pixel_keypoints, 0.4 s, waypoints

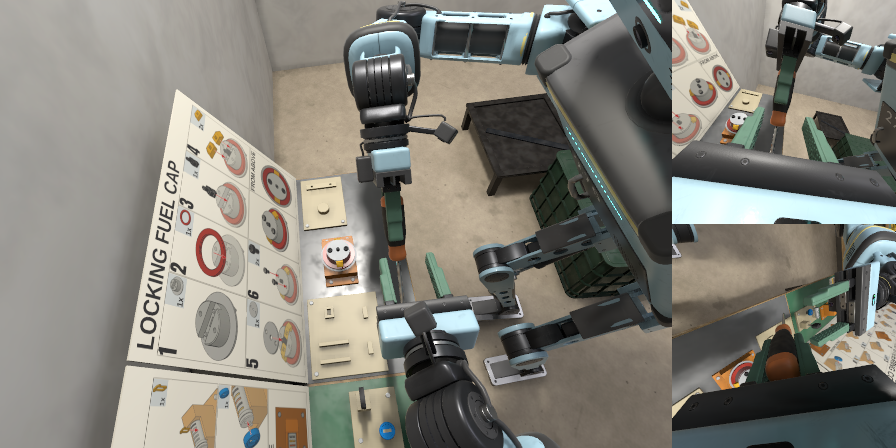R 87 8 567, 12 97 23, -1 23 -97, 29. L 100 59 524, -8 -69 72, 99 -13 -1, 54. Base. Camera 649, -7 -52 -85

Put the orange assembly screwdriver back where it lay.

R550389509556507481558511531 L578620587583515573535524573
